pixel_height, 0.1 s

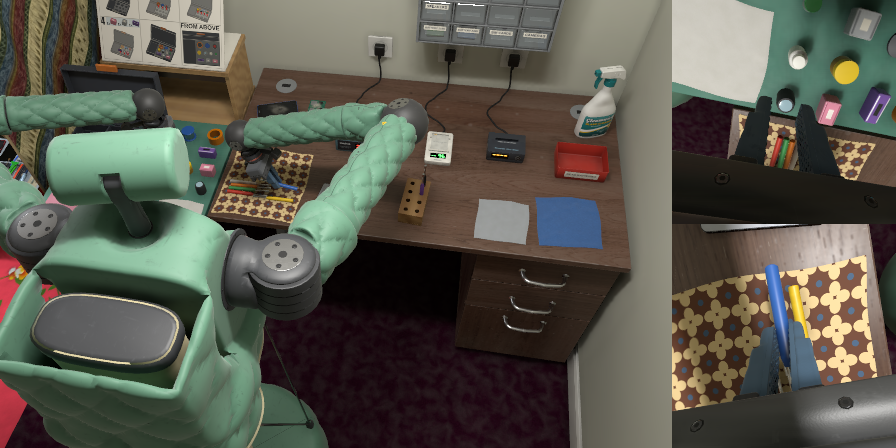R -251 1441 1209, 38 92 -7, -19 0 -98, 11. L -560 1339 1234, 0 100 0, 18 0 98, 23. Base. Camera 1673, -4 81 59, 100 5 0

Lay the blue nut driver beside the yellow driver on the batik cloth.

R272184220499500496489 L168156334500500500500 B500500500
